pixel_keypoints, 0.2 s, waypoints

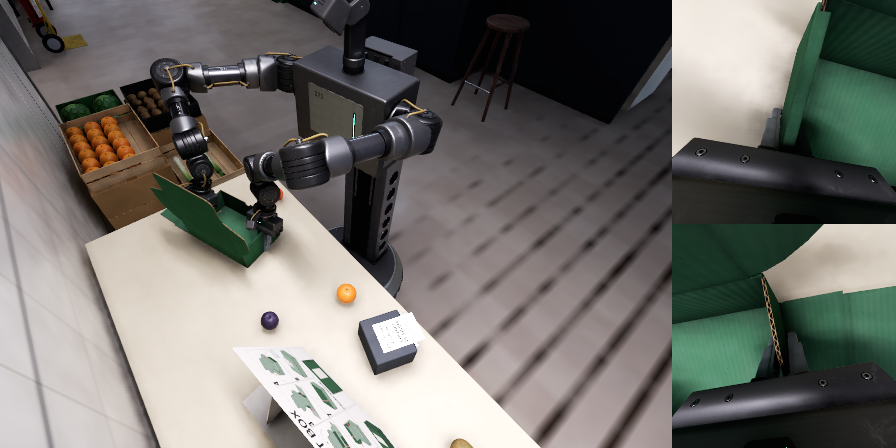R -463 -8 1202, -17 84 52, -87 -38 32, 12. L -233 71 1134, -13 82 56, -85 -38 36, 11. Base. Camera 921, 1 -66 -75

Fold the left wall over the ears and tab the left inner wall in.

R365451504370500504363495503 L429490511426534506431539509 B500500500
